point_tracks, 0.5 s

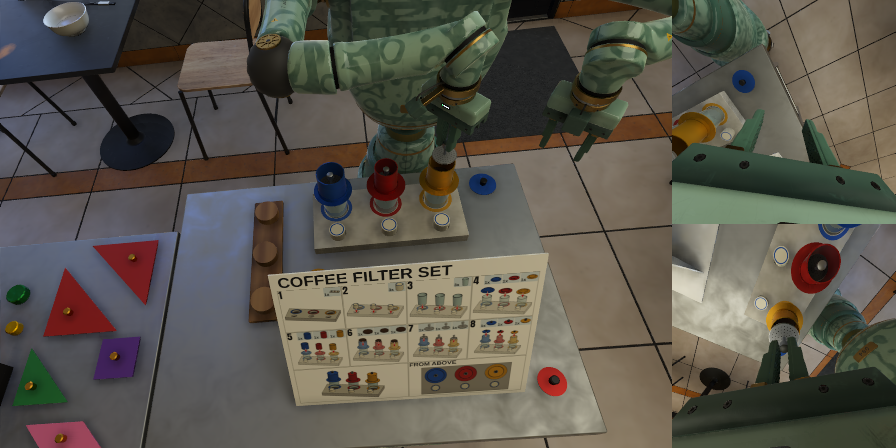R 210 -157 792, 9 51 85, -69 -58 43, 12. L 429 -146 787, 9 51 86, 81 47 -36, 54. Base. Camera 838, -9 -51 -85
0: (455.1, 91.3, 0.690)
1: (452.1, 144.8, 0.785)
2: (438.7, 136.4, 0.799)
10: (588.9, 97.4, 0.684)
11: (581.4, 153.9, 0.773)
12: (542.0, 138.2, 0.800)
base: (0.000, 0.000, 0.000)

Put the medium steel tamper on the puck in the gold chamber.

0: (451.9, 101.5, 0.710)
1: (448.4, 151.8, 0.807)
2: (437.3, 144.8, 0.818)
10: (588.8, 97.4, 0.684)
11: (581.3, 153.9, 0.773)
12: (541.9, 138.2, 0.800)
